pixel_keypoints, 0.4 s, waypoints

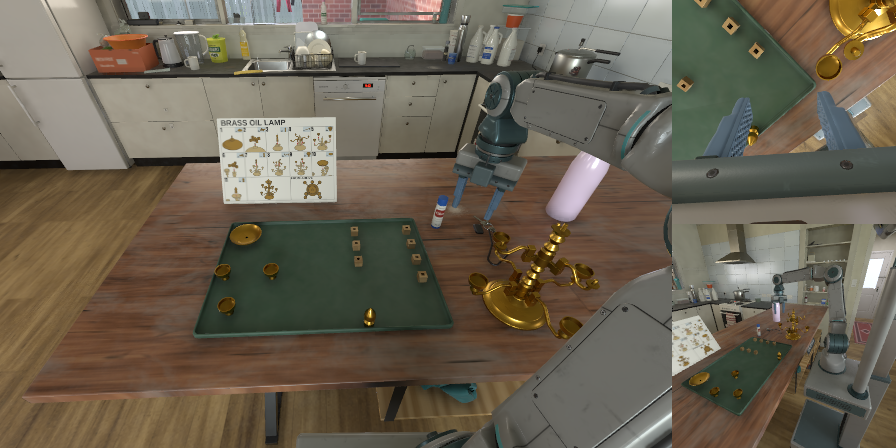R 286 -36 614, 0 76 65, 79 40 -46, 56. Base. Camera 1542, 0 -76 -65

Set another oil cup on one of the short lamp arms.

R616327351580401402616425407 B500500500
